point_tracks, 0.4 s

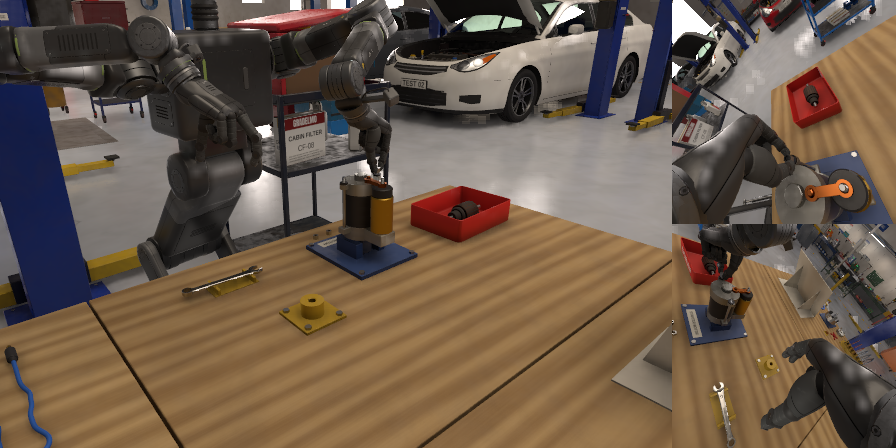R -194 -122 893, 2 92 39, 97 7 -22, 92, tips 15 -7 124, 24 100 125, 6 100 125, -10 40 66, -22 39 59. L 92 -129 1109, 3 92 39, -60 33 -73, 1, tips 15 -35 124, 16 -58 126, 7 -45 63, -10 -43 56, -22 -42 51. Base. Camera 1312, -2 -92 -39
0: (219.4, 86.2, 0.847)
1: (198.1, 153.7, 0.906)
2: (255.9, 156.4, 0.881)
3: (0.015, -0.007, 0.124)
4: (0.024, 0.100, 0.125)
5: (0.006, 0.100, 0.125)
6: (-0.010, 0.040, 0.066)
7: (-0.022, 0.039, 0.059)
10: (376.1, 110.5, 1.062)
11: (373.6, 166.0, 1.101)
12: (378.7, 163.6, 1.117)
13: (0.015, -0.035, 0.124)
14: (0.016, -0.058, 0.126)
15: (0.007, -0.045, 0.063)
16: (-0.010, -0.043, 0.056)
17: (-0.022, -0.042, 0.051)
base: (0.000, 0.000, 0.000)

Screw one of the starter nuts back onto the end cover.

0: (219.3, 86.2, 0.847)
1: (198.1, 153.7, 0.906)
2: (255.9, 156.4, 0.881)
6: (-0.010, 0.040, 0.065)
7: (-0.021, 0.039, 0.060)
10: (376.1, 110.7, 1.064)
11: (371.7, 165.4, 1.109)
12: (380.6, 164.9, 1.110)
13: (0.016, -0.048, 0.120)
14: (0.018, -0.044, 0.120)
16: (-0.011, -0.044, 0.055)
17: (-0.021, -0.041, 0.051)
